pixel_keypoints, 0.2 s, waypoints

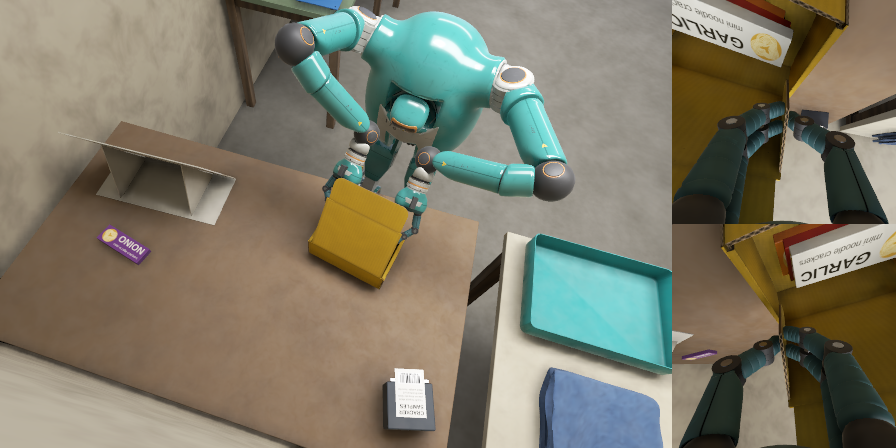R -12 -51 1152, -42 86 30, 76 51 -40, 0, tips 0 -8 144, 12 5 146, -12 6 146. L 172 39 1112, -33 90 27, 94 33 5, 0, tips 0 8 145, 12 -5 146, -12 -6 146. Base. Camera 1146, 5 -47 -88

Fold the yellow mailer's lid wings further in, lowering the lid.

R513421526493471514499476515t500526484i500482490m500479489 L576463525562521514555518514t500473482i500522488m500522488
